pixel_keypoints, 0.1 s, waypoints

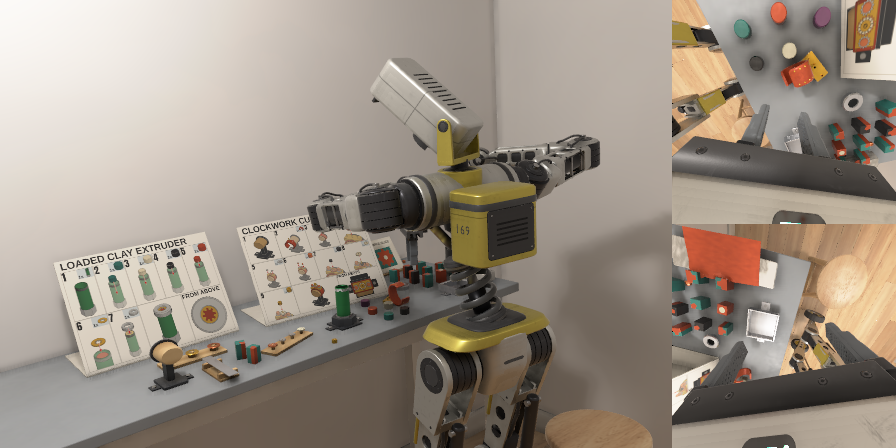R 441 10 2037, 8 98 20, 89 3 -46, 110. L 221 101 1952, 6 98 20, -8 -20 98, 41. Base. Camera 645, -8 -98 -20

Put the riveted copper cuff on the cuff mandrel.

R643445500623502500665504500 L573490501571546503577555498 B500500500
